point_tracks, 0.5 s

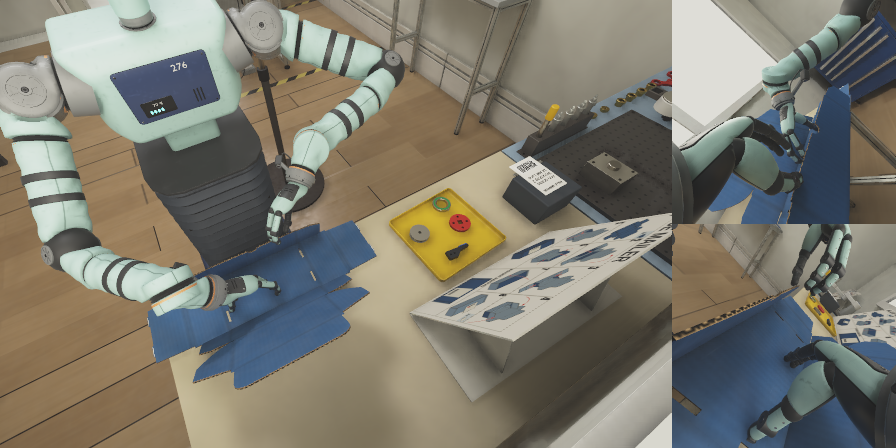R -182 165 716, 7 58 81, 90 -40 21, 81, tips 13 -11 103, 18 89 104, 3 90 105. L -123 20 721, -12 85 50, 36 -44 82, 33, tips 11 -19 104, 18 -64 105, 3 -65 105. Base. Camera 1463, -4 -58 -81
0: (235.5, 273.3, 0.619)
1: (230.9, 308.0, 0.706)
2: (274.0, 287.8, 0.727)
3: (0.013, -0.011, 0.103)
4: (0.018, 0.089, 0.104)
5: (0.003, 0.090, 0.105)
10: (281.7, 182.5, 0.660)
11: (285.5, 226.7, 0.742)
12: (273.5, 237.6, 0.699)
13: (0.011, -0.019, 0.104)
14: (0.018, -0.064, 0.105)
15: (0.003, -0.065, 0.105)
base: (0.000, 0.000, 0.000)

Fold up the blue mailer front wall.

0: (236.7, 274.6, 0.624)
1: (231.1, 308.9, 0.711)
2: (274.0, 288.9, 0.733)
3: (0.014, -0.008, 0.104)
5: (0.006, 0.088, 0.106)
10: (279.6, 174.2, 0.652)
11: (283.3, 220.3, 0.734)
12: (270.0, 231.2, 0.686)
13: (0.012, -0.014, 0.105)
15: (0.003, -0.065, 0.106)
